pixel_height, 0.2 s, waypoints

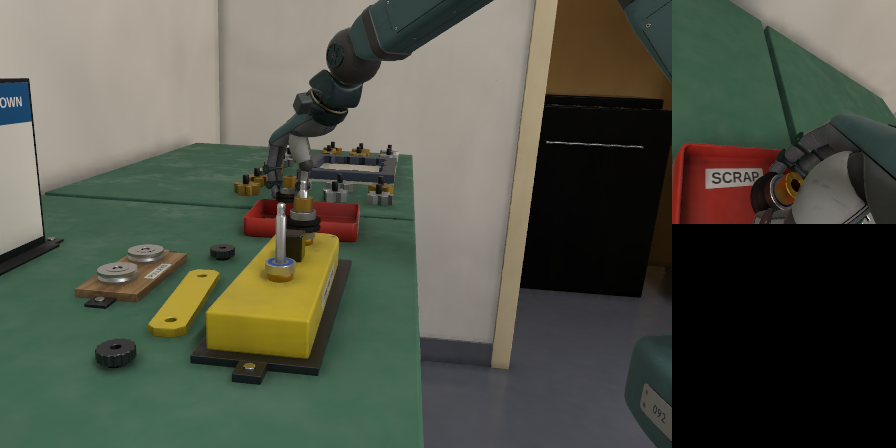R -65 188 874, 0 100 0, -69 0 72, 32, tips 16 24 124, 25 71 125, 6 72 125. Camera 245, 1 26 96, 100 -4 0

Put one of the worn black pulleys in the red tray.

R289206032500499501486t503531489i497483496m500484495
